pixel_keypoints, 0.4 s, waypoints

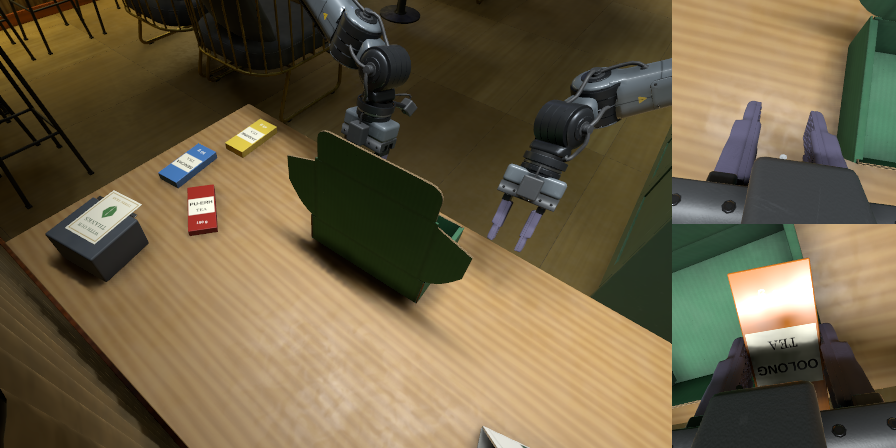R 47 -100 812, -17 78 60, -72 -51 47, 56. L 302 26 720, -33 91 27, -80 -42 42, 38. Base. Camera 678, 5 -64 -77

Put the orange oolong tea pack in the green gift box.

R585398436587497440554473437 L700425500 B500500500
